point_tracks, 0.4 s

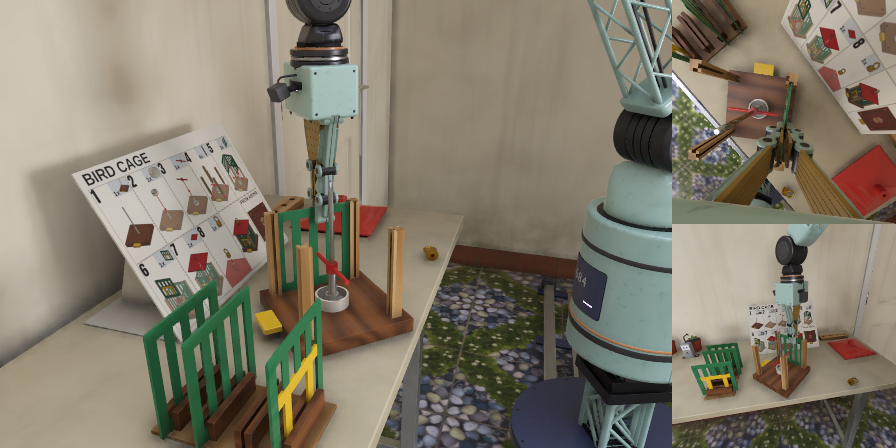R -23 -26 901, 1 93 37, -41 -33 85, 2. Base. Camera 475, -1 -93 -37
0: (320.1, 138.7, 0.857)
1: (324.3, 209.7, 0.892)
2: (319.3, 205.9, 0.910)
base: (0.000, 0.000, 0.000)

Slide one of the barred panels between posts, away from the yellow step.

0: (320.5, 140.4, 0.858)
1: (327.3, 213.4, 0.883)
2: (317.2, 205.5, 0.920)
